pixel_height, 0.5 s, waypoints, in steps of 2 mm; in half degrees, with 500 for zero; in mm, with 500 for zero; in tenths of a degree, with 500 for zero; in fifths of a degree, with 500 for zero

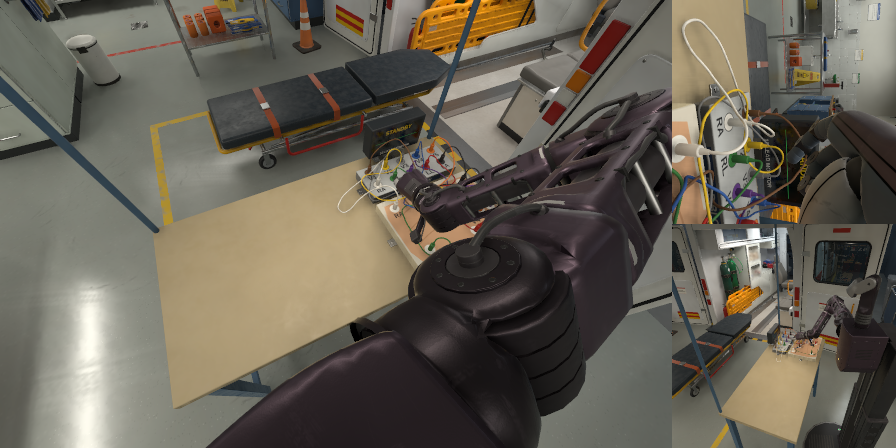R 200 541 450, 44 73 52, -69 -9 72, 42, tips 13 2 99, 13 77 99, 5 36 63, -9 34 56, -18 33 50. Base. Head -40 57. Camera 1552, 0 84 54, 100 0 0

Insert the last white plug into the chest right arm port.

R463208532503498485501t500500500i500500500m500500500r500500500l500500500 B500500500
